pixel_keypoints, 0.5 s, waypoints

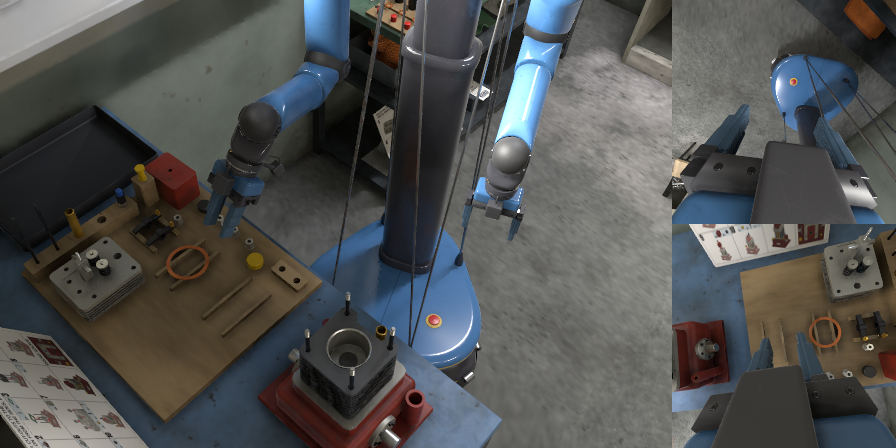R -227 2 1339, -40 84 37, -73 -53 42, 36. L 342 5 1540, -2 63 78, -94 -29 21, 94. Base. Camera 2040, 2 -63 -78

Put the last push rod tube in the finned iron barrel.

R314394539304483538288461537 L662448500626491500676513500 B500500500
